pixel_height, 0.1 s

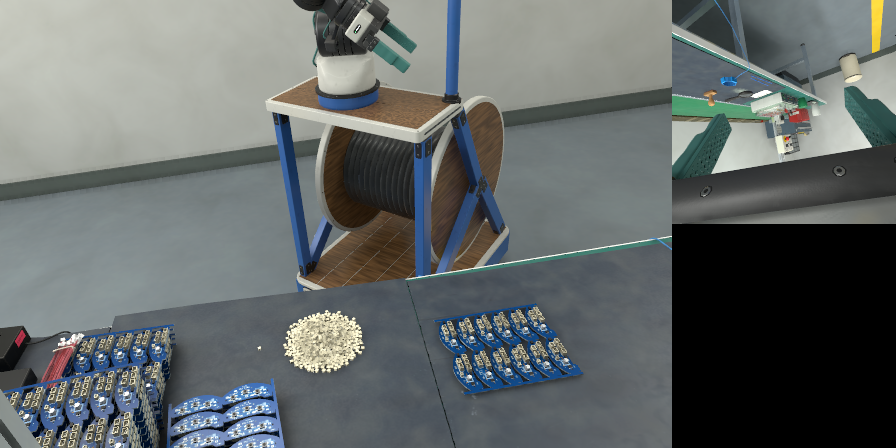R 110 304 1030, 75 64 -16, 23 -2 97, 110. Camera 601, -5 56 83, 100 10 0

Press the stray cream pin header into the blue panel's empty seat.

R399064286501505501486
